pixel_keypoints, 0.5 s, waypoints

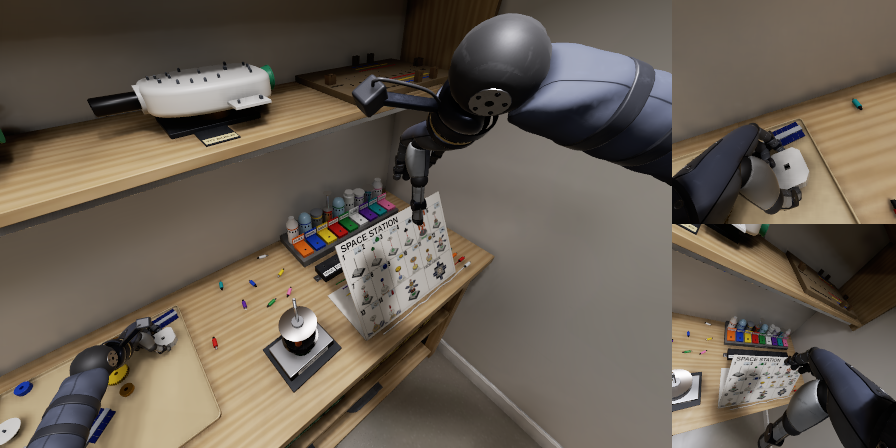R 114 -49 436, 0 76 65, -3 -65 76, 96, tips 15 -12 123, 21 106 124, 4 106 125, -13 107 122, -28 104 102. L -487 323 779, 30 52 80, 66 49 -57, 34, tips 15 -13 124, 15 -81 125, 6 -44 74, -10 -40 66, -22 -39 60. Base. Head -2 41. Camera 775, 0 -76 -65

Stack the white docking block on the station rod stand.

R587337500 L288656499329677506325663493t501486499i501513499m500500495r500500495l502500495 B500500500
